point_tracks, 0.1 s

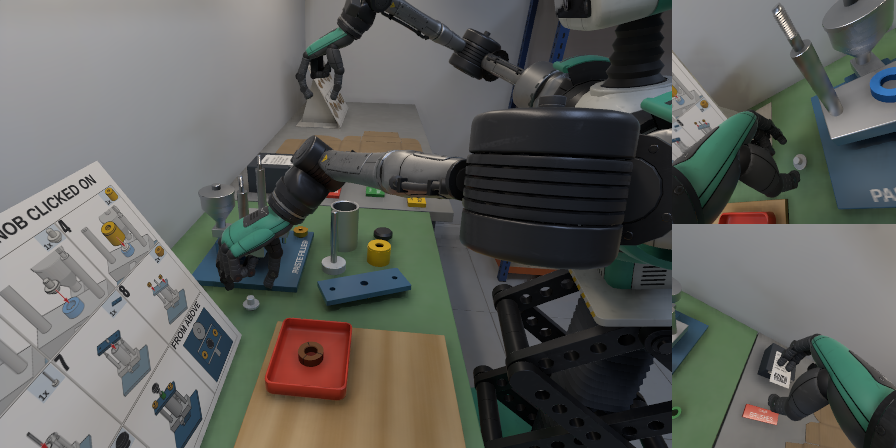R -33 -289 894, -2 89 46, -96 -14 23, 42, tips 15 18 124, 24 75 125, 6 76 125, -10 40 66, -22 39 59. L -135 89 630, -6 89 45, 98 -3 19, 28, tips 15 -18 124, 15 -76 126, 7 -44 74, -10 -40 66, -21 -40 60. Base. Camera 422, 2 -89 -46
0: (320.2, 32.0, 0.839)
1: (333.6, 93.0, 0.887)
2: (306.7, 91.1, 0.901)
3: (0.015, 0.018, 0.124)
4: (0.024, 0.075, 0.125)
5: (0.006, 0.076, 0.125)
6: (-0.010, 0.040, 0.066)
7: (-0.022, 0.039, 0.059)
10: (245.2, 210.3, 0.576)
11: (263.6, 279.4, 0.634)
12: (232.3, 281.1, 0.625)
13: (0.015, -0.018, 0.124)
14: (0.015, -0.076, 0.126)
15: (0.007, -0.044, 0.074)
16: (-0.010, -0.040, 0.066)
17: (-0.021, -0.040, 0.060)
base: (0.000, 0.000, 0.000)

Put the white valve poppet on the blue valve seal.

0: (320.3, 31.8, 0.838)
1: (333.8, 92.8, 0.886)
2: (306.9, 91.0, 0.901)
4: (0.024, 0.076, 0.125)
6: (-0.010, 0.041, 0.066)
7: (-0.021, 0.039, 0.059)
10: (246.1, 217.1, 0.580)
11: (264.3, 285.1, 0.639)
12: (233.1, 286.9, 0.629)
